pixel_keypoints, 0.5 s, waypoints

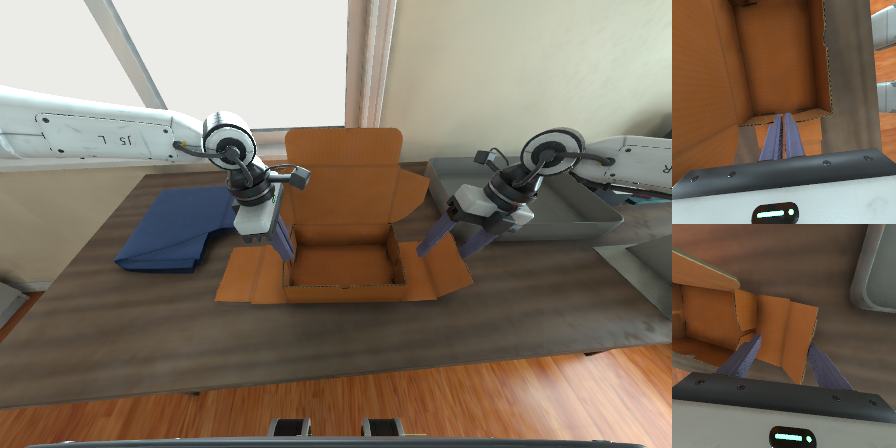R 233 66 500, -29 65 70, 96 19 22, 84. L -107 61 490, 14 67 73, 1 74 -68, 6. Base. Head 0 47. Camera 1278, 0 -68 -73

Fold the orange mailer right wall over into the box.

R643508571578536498602559546 L431488516450554507451535516 B500500500 E499499
